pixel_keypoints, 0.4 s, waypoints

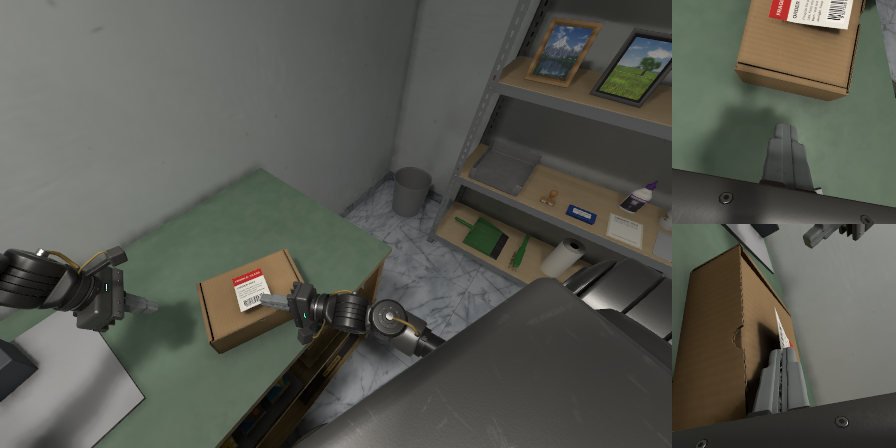R -166 182 668, -96 -7 27, -11 -80 -59, 0. L -391 177 587, 37 45 81, 47 66 -59, 0. Base. Head -30 48. Camera 1519, 0 -67 -74

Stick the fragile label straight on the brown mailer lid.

R477623500432617503429607497 L269592526328622519326607525 B500500500 E500500
